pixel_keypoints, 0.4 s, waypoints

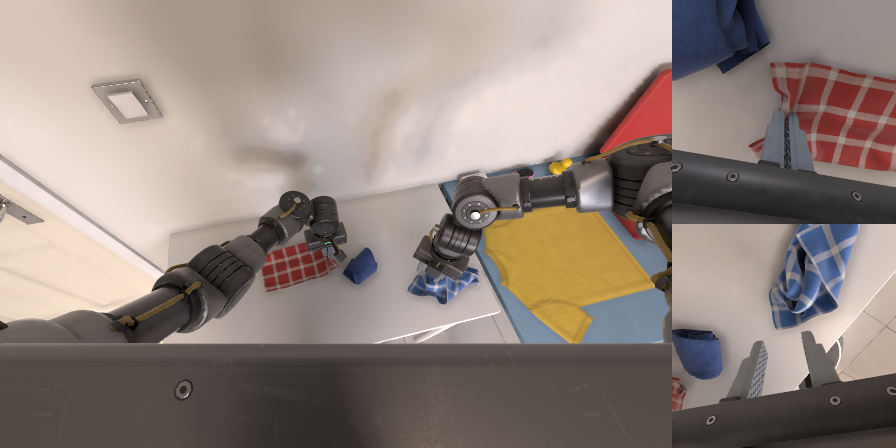R 244 126 768, 0 50 86, 84 47 -28, 38. L -28 83 893, 1 50 87, -96 23 -12, 2. Base. Head 0 60. Camera 1620, 0 -50 -87

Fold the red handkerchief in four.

R606542500 L481508474483538478487536476 B500500500
